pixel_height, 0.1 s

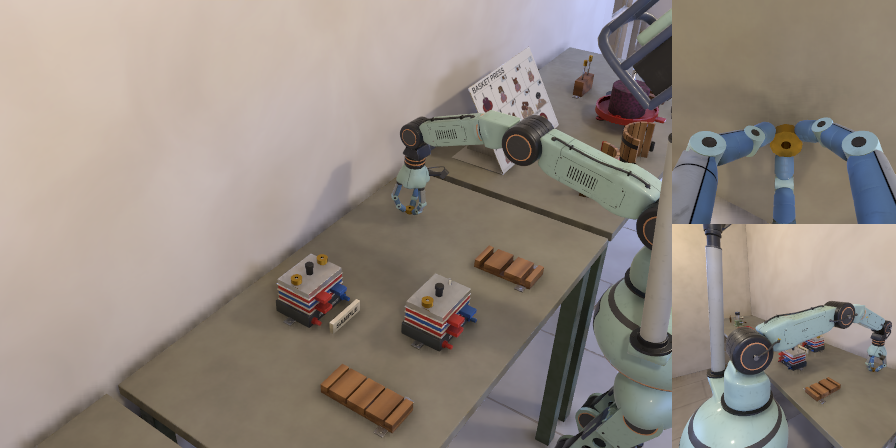R 191 1232 1854, -4 100 3, -43 1 -90, 22, tips 0 -17 146, 17 9 146, -17 10 146. Base. Camera 1269, -1 57 82, 100 2 0

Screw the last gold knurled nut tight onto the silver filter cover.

R413206065498483496485t500513495i484491492m516490492 B500500500
